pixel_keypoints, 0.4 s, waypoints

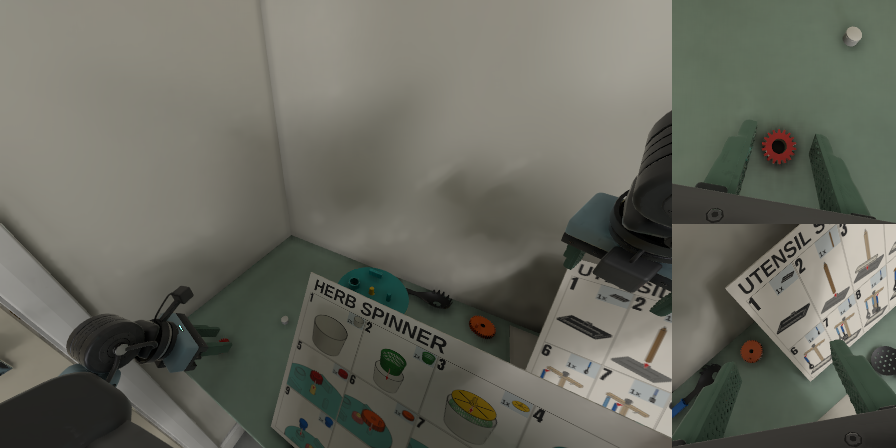R 350 71 293, 49 53 70, 49 49 -72, 74. L -264 260 525, 39 40 83, 76 36 -54, 44. Base. Head 21 34. Camera 546, 0 -83 -56

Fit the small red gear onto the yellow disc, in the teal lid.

R821511499 L335679528393689524379663522 B500500500
